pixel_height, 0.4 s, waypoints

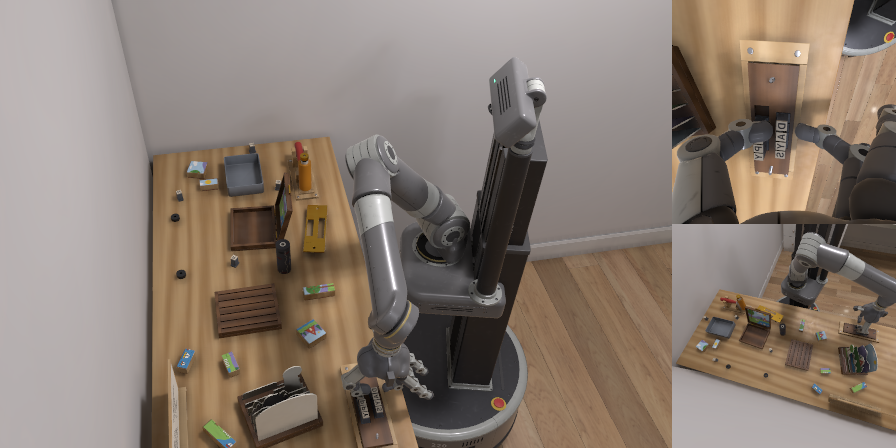R 103 1385 856, -8 100 1, 98 7 18, 27, tips 0 -26 158, 30 120 160, 0 24 160, -30 116 164. Base. Camera 1433, 1 71 71, 100 -1 0

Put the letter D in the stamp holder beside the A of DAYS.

R375388050500500500501t500499501i500505496m500500500r500508493 B500500500
